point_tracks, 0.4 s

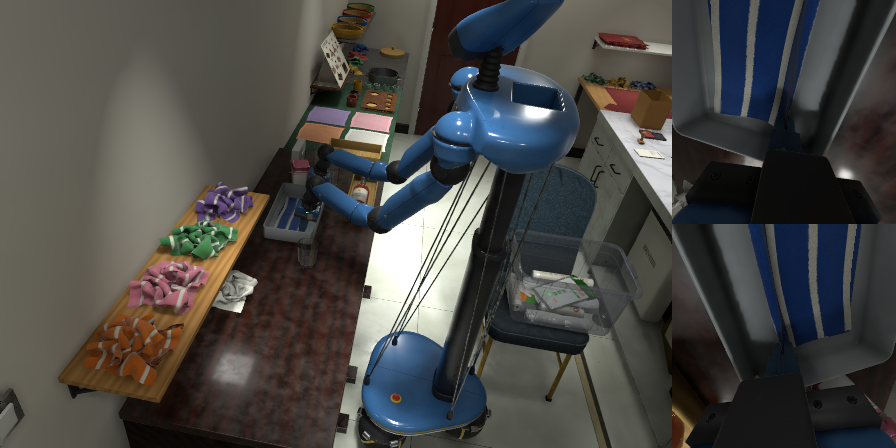R -101 -129 2283, -27 77 57, -95 -30 -5, 2. L -138 24 2059, -27 77 58, 95 30 5, 2. Base. Camera 1247, 7 -82 -57
0: (319.2, 172.1, 2.215)
1: (314.8, 195.0, 2.284)
2: (310.0, 193.5, 2.283)
10: (307.9, 205.5, 1.990)
11: (303.5, 229.8, 2.059)
12: (298.2, 228.2, 2.058)
base: (0.000, 0.000, 0.000)

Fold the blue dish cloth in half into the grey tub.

0: (320.4, 174.2, 2.220)
1: (316.3, 197.1, 2.289)
2: (312.1, 195.8, 2.288)
10: (309.3, 207.9, 1.995)
11: (305.3, 232.1, 2.064)
12: (300.6, 230.7, 2.064)
